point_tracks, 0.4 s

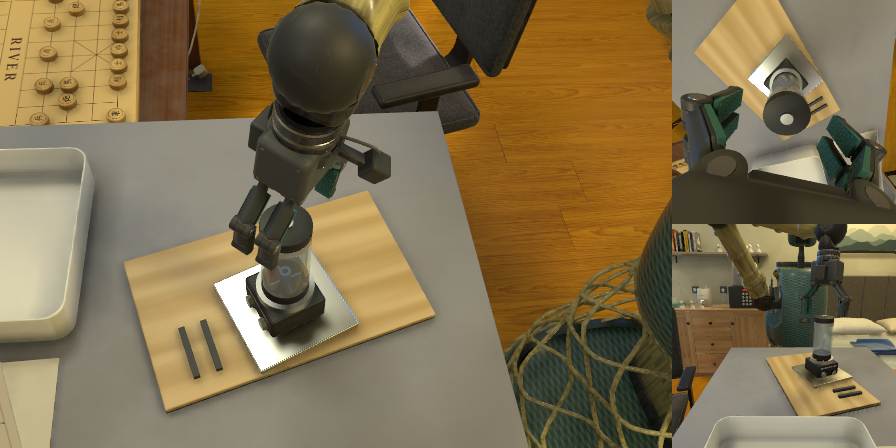R -54 -8 746, -19 54 82, -51 66 -55, 102. Camera 813, 7 -58 -81
0: (300.8, 144.8, 0.647)
1: (314.5, 179.2, 0.779)
2: (251.7, 254.6, 0.712)

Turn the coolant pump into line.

0: (331.4, 145.9, 0.666)
1: (291.0, 175.6, 0.791)
2: (288.8, 264.9, 0.716)
